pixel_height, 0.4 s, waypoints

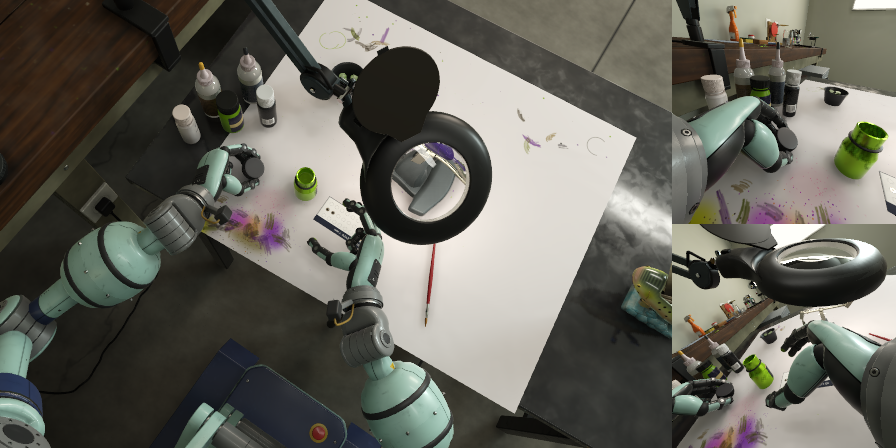R 42 910 283, -59 44 67, 70 -14 70, 73, tips 15 2 124, 24 91 125, 6 91 125, -10 40 66. L -103 956 397, 61 76 23, 20 14 -97, 19, tips 13 -31 123, 24 -73 126, 5 -57 123, -10 -43 56. Camera 973, 5 95 30, 100 -5 0

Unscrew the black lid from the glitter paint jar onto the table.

R332223062t500500500i500500500m500500500r500500500 L252172015500500500485t508468484i496532487m500501500r500501501
